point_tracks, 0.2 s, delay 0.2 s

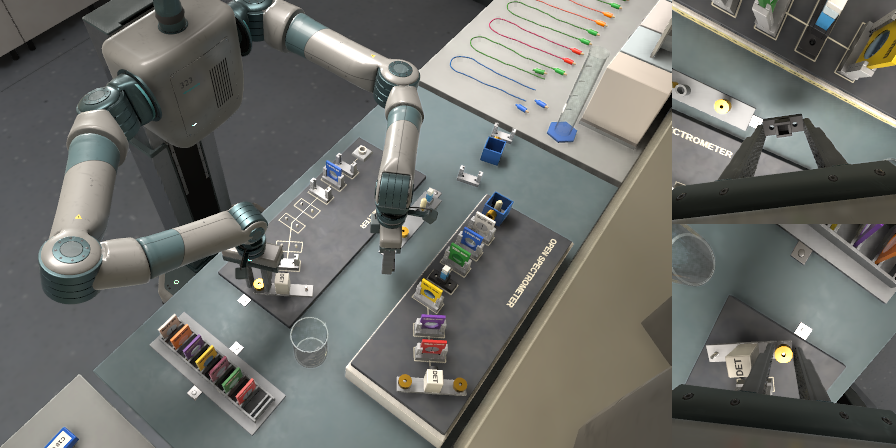R -187 146 1378, -1 57 82, -97 -22 14, 34. L 125 81 1383, 1 58 82, -6 82 -57, 63. Base. Camera 1243, 0 -57 -82
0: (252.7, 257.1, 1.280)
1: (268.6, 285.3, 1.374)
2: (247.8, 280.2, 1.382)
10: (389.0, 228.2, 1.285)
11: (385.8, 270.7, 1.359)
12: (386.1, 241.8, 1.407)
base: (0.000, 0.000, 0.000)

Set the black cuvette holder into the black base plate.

0: (252.6, 257.1, 1.280)
1: (266.9, 276.3, 1.388)
2: (249.5, 289.5, 1.367)
10: (355.0, 203.8, 1.325)
11: (358.1, 244.6, 1.402)
12: (349.2, 220.0, 1.445)
